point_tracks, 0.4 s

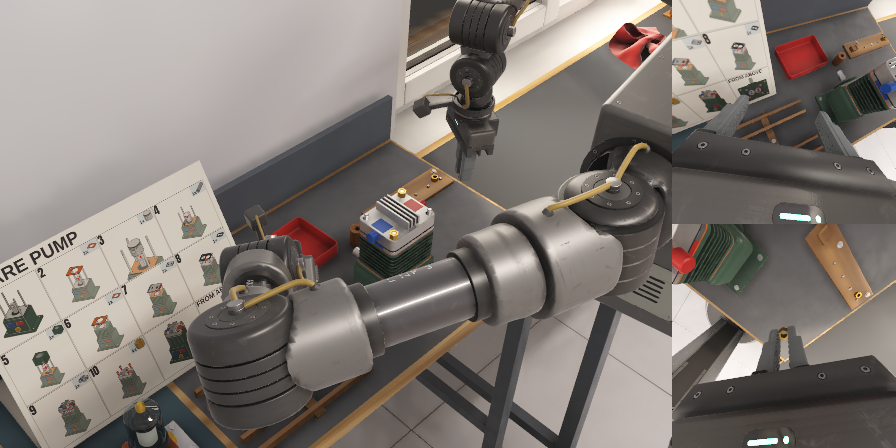R 224 -95 1501, -1 73 68, -22 -67 71, 12. L -95 84 1290, -10 11 99, 99 -10 11, 94. Camera 1128, 0 -74 -67
0: (470.7, 113.1, 1.419)
1: (465.8, 174.8, 1.490)
2: (459.8, 163.4, 1.513)
10: (274.4, 274.7, 1.171)
11: (309.6, 274.8, 1.296)
12: (234.1, 282.6, 1.284)

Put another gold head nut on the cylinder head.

0: (470.9, 115.0, 1.359)
1: (470.0, 176.8, 1.434)
2: (454.6, 170.5, 1.446)
10: (274.2, 274.6, 1.171)
11: (309.5, 274.7, 1.296)
12: (234.0, 282.5, 1.284)
